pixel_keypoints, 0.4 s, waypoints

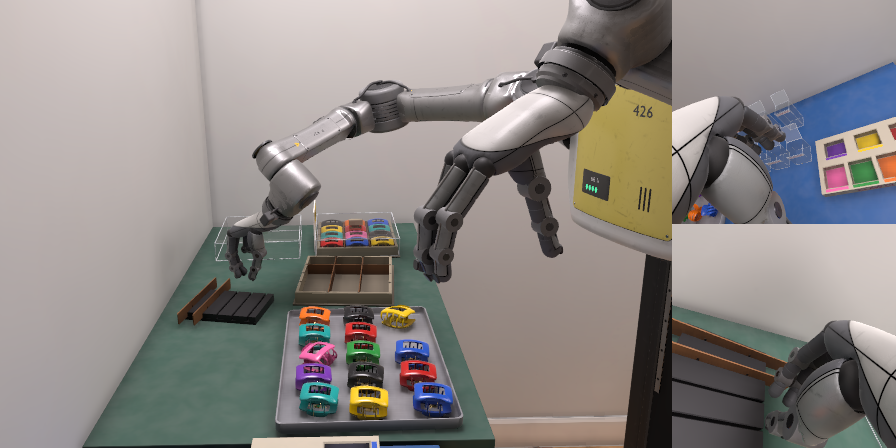R -187 100 1401, -5 94 34, -85 -22 48, 13, tips 16 36 134, 26 65 135, 7 65 135, -11 43 71. L 137 23 599, 2 96 29, 94 -12 32, 104, tips 9 10 133, 25 -112 135, 7 -113 135, -11 -113 131. Base. Camera 566, -2 -96 -29

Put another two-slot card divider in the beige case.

R376499476381584478369581470t500500500i500500500m500500500r500500499 L658337500709524500590552500 B500500500
